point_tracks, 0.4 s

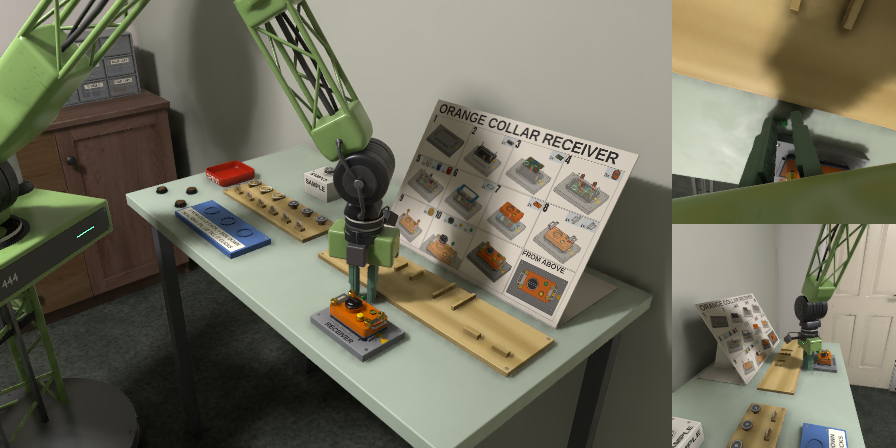R 48 132 1028, 1 89 46, 93 15 -32, 19. Camera 1410, -1 -89 -46
0: (363.1, 238.2, 0.973)
1: (351.7, 295.9, 1.034)
2: (372.9, 300.2, 1.021)

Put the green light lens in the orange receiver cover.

0: (362.9, 238.7, 0.973)
1: (356.7, 297.4, 1.031)
2: (367.6, 299.7, 1.024)
